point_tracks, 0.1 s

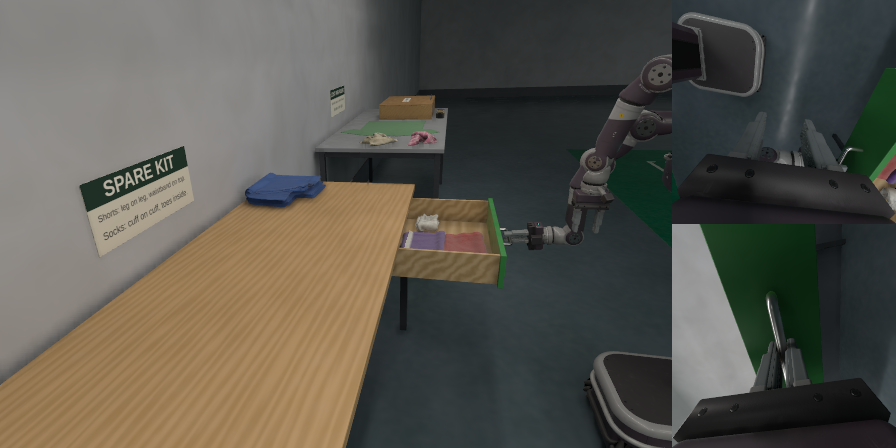R 653 49 1624, -96 4 28, 14 92 35, 12. L 802 13 1371, 4 92 39, -97 -5 24, 49. Base. Camera 1401, -5 -92 -38
0: (540.6, 234.8, 1.591)
1: (506.1, 232.0, 1.619)
2: (506.1, 239.6, 1.630)
10: (591.2, 191.6, 1.325)
11: (572.4, 226.4, 1.379)
12: (596.2, 227.6, 1.363)
base: (0.000, 0.000, 0.000)

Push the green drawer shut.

0: (539.0, 234.9, 1.592)
1: (504.6, 233.5, 1.622)
2: (504.6, 238.3, 1.629)
10: (591.0, 191.7, 1.325)
11: (572.2, 226.5, 1.380)
12: (596.0, 227.7, 1.363)
base: (0.008, 0.001, 0.000)
